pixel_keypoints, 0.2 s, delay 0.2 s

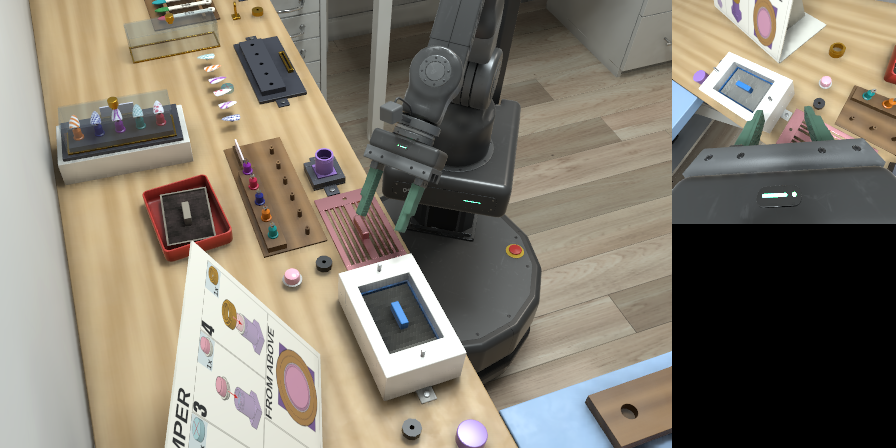R 70 -12 1109, -35 93 10, -82 -36 44, 58. Camera 932, 1 -67 -74

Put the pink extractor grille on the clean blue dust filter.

R583364541549473550524433562
